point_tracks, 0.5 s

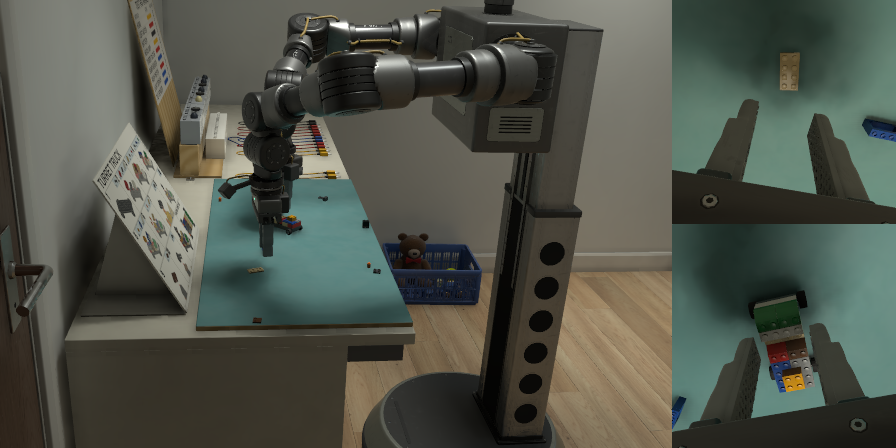R -135 -42 1748, -5 93 36, 60 -26 75, 38. L -146 46 1514, -4 93 37, -23 -37 90, 38. Base. Camera 668, 4 -93 -36
0: (279.9, 157.5, 1.704)
1: (270.8, 208.6, 1.726)
2: (286.7, 202.7, 1.770)
10: (265.3, 190.7, 1.470)
11: (263.2, 239.8, 1.540)
12: (267.1, 250.7, 1.488)
base: (0.000, 0.000, 0.000)

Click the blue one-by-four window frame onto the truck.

0: (271.4, 139.7, 1.772)
1: (262.5, 188.9, 1.795)
2: (279.1, 183.9, 1.836)
10: (264.1, 178.9, 1.550)
11: (262.1, 226.1, 1.620)
12: (265.7, 236.0, 1.568)
